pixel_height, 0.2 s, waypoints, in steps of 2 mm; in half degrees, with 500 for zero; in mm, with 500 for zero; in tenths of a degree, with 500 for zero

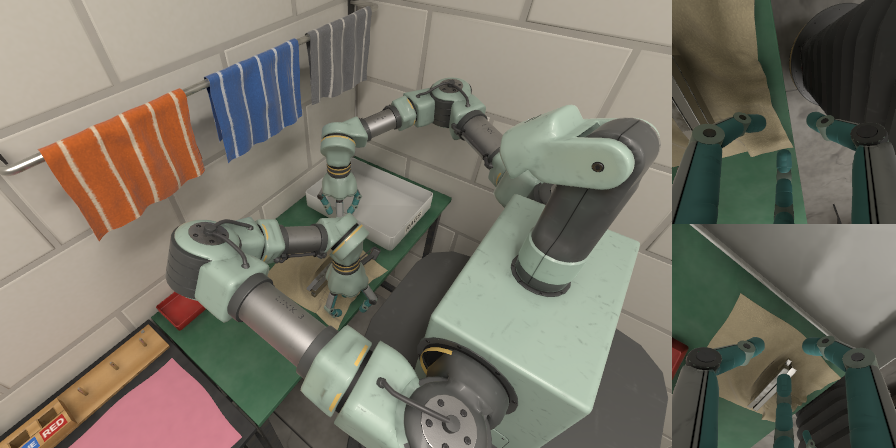R -9 702 719, 0 100 1, 86 1 -51, 48, tips 0 -33 146, 27 16 146, -27 16 146. L 7 758 467, 2 100 -2, 95 -2 -31, 48, tips 0 36 146, 26 -15 145, -26 -15 145. Base. Camera 1625, -2 72 70, 100 3 0

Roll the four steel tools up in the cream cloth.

R343218460499494500504t500499500i502501500m498501500 L345305434500480501492t500495500i500501500m502501499 B500500500
